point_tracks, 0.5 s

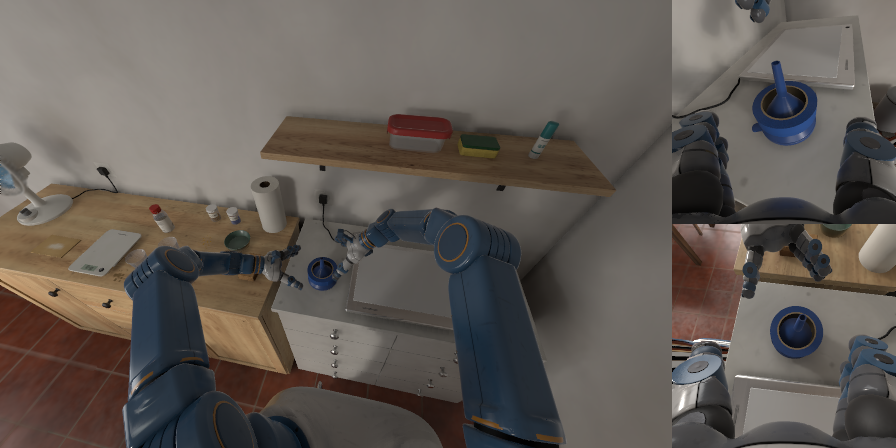R 13 108 852, -65 48 60, 12 -71 69, 115, tips 0 -72 116, 15 70 117, -15 70 117. L -141 152 918, 90 13 42, 17 78 -60, 115, tips 0 72 116, 15 -71 117, -15 -71 117. Camera 872, 0 -69 -72
0: (365.4, 239.8, 0.780)
1: (336.8, 273.1, 0.805)
2: (341.2, 240.3, 0.898)
3: (0.000, -0.072, 0.116)
4: (0.015, 0.070, 0.117)
5: (-0.015, 0.070, 0.117)
10: (260.3, 263.9, 0.867)
11: (296.5, 283.5, 0.877)
12: (293.5, 250.0, 0.958)
13: (0.000, 0.072, 0.116)
14: (0.015, -0.071, 0.117)
15: (-0.015, -0.071, 0.117)

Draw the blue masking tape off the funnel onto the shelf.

0: (359.8, 246.8, 0.819)
1: (329.3, 274.3, 0.850)
2: (338.5, 243.3, 0.940)
10: (261.4, 265.2, 0.883)
11: (296.8, 284.7, 0.890)
12: (294.6, 251.4, 0.971)
